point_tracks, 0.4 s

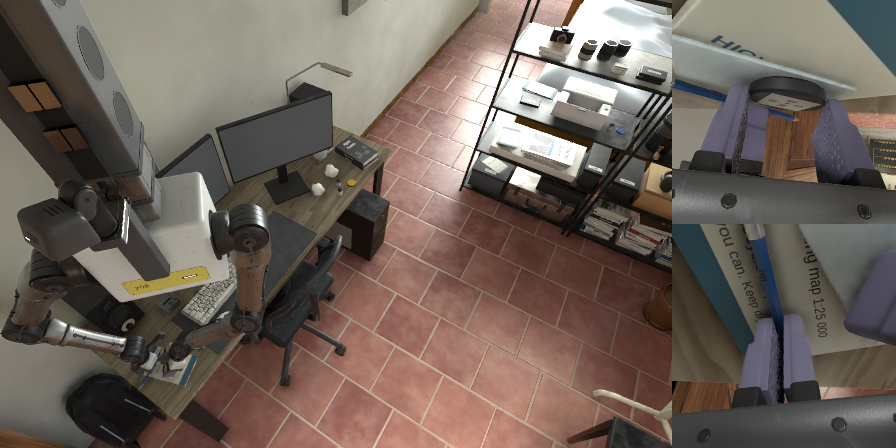R -715 552 1518, -1 65 76, 96 22 -18, 5. L -643 546 1506, -57 67 48, 40 73 -55, 47. Base. Camera 2317, -1 -60 -80
0: (137.6, 354.0, 1.427)
1: (146.3, 365.6, 1.520)
2: (152.0, 367.4, 1.516)
10: (178.3, 349.8, 1.448)
11: (168.1, 374.4, 1.487)
12: (165.1, 357.9, 1.525)
base: (0.000, 0.000, 0.000)

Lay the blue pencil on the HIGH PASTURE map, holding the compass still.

0: (137.7, 354.1, 1.428)
1: (144.7, 365.1, 1.522)
2: (153.8, 368.1, 1.515)
10: (178.3, 349.8, 1.448)
11: (168.0, 374.0, 1.488)
12: (165.2, 358.2, 1.524)
